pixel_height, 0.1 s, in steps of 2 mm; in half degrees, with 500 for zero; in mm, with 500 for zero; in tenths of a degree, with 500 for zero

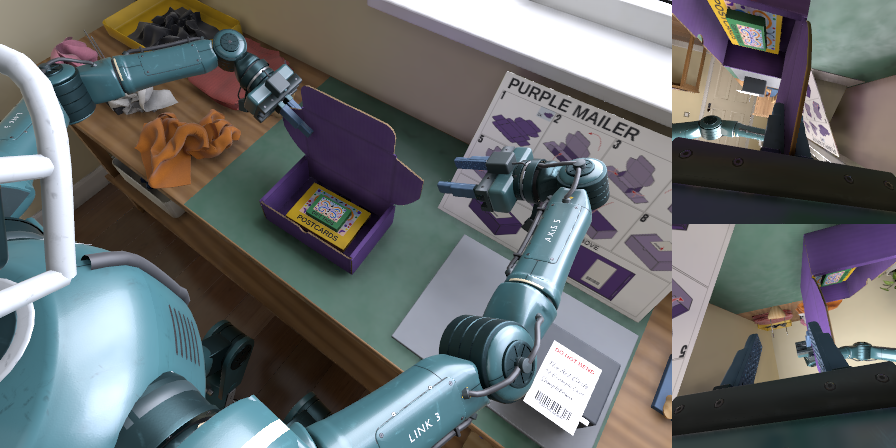R 190 589 456, -70 51 50, -58 1 -81, 55. L -77 590 583, 70 50 -51, 59 -1 80, 3. Base. Camera 1480, -3 85 52, 100 4 0

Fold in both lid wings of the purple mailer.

R440172445500502500500 L308127445500500500497 B500500500
